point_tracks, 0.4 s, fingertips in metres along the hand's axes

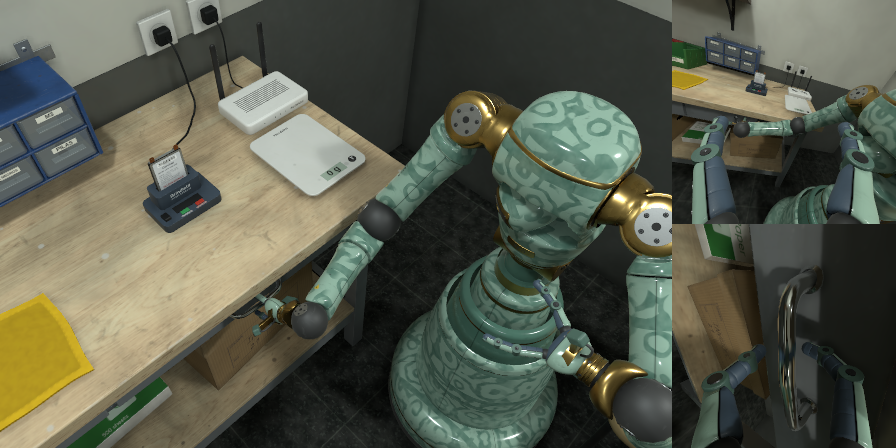R -166 166 1131, -69 -5 72, -37 -83 -41, 28, tips 0 -20 96, 0 19 97. L 225 111 698, -66 -53 52, 72 -64 26, 83, tips 0 50 96, 0 -49 97. Camera 1021, 0 -64 -77
0: (290.5, 314.7, 1.044)
1: (258.3, 313.6, 1.141)
2: (248.2, 295.3, 1.121)
3 thumb: (0.000, -0.020, 0.096)
4 index: (0.000, 0.019, 0.097)
10: (601.9, 376.4, 0.635)
11: (540.2, 283.9, 0.712)
12: (487.7, 340.2, 0.685)
13 thumb: (0.000, 0.050, 0.096)
14 index: (0.000, -0.049, 0.097)

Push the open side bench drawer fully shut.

0: (289.6, 314.4, 1.046)
1: (257.7, 313.3, 1.143)
2: (247.4, 294.8, 1.123)
3 thumb: (0.000, -0.020, 0.097)
10: (599.2, 374.2, 0.636)
11: (537.7, 282.2, 0.713)
12: (485.3, 338.3, 0.686)
